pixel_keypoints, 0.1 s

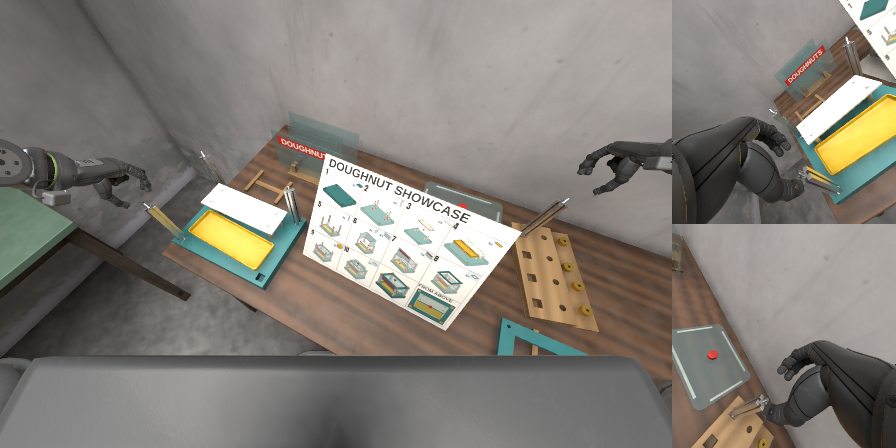R 526 -90 512, -1 53 85, 5 -85 53, 40, tips 13 13 104, 20 66 106, 5 65 105, -8 34 55, -18 33 50. L -436 -63 543, 1 52 85, -43 77 -47, 39, tips 12 -13 104, 20 -65 105, 6 -65 105, -8 -34 51, -18 -34 46. Base. Head 0 58. Camera 668, 0 -52 -85

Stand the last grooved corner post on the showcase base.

R798382604748463586739429585t500500500l500500499 L215361338262458363291423377t500501500i500500500m500500500r500500501l501501503 B500500500
